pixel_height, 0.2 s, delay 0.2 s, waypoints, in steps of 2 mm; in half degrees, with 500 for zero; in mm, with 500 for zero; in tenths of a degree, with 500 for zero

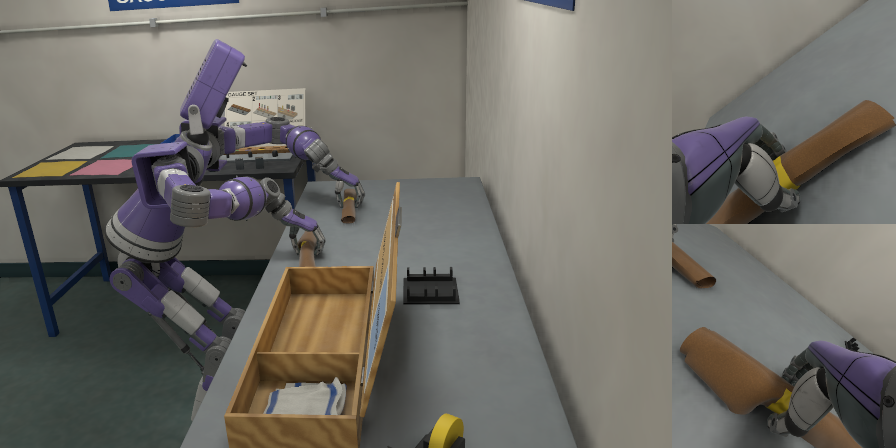R -134 751 1707, 2 100 0, 100 -2 -1, 38, tips 15 20 125, 21 73 125, 4 73 126, -13 73 121. L 1 750 2092, 0 100 0, -100 0 7, 37, tips 15 -20 125, 21 -72 126, 4 -73 126, -13 -73 122. Base. Camera 1628, -2 37 93, 100 6 0

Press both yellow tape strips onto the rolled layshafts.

R306249439500500500481t500505500i500496500m500495500r500496500 L348203439500500500482t500495500i500506500m500505500r500505500 B500500500
